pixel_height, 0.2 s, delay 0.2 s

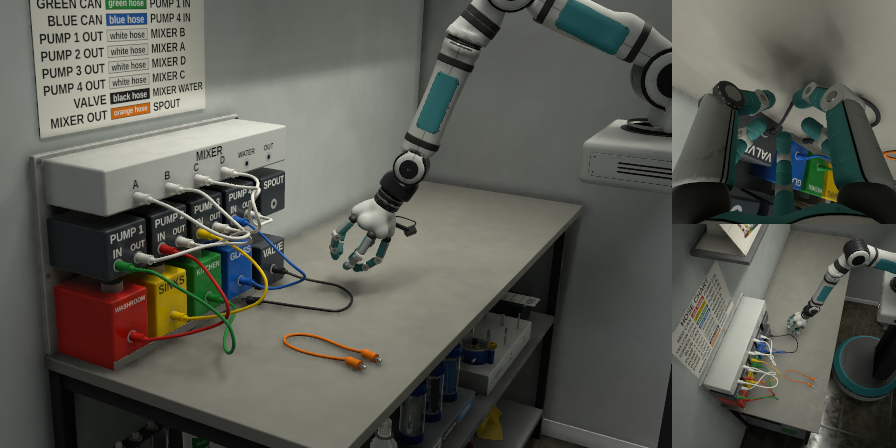R 44 571 1631, -50 86 10, -49 -19 -85, 40, tips 0 -28 146, 27 -9 147, 17 22 146, -16 23 147, -27 -8 147. Base. Camera 641, 1 29 96, 100 -3 0

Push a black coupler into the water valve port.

R334257071472553517499t500500500i500500500m500500500r500500500l500500500 B500500500
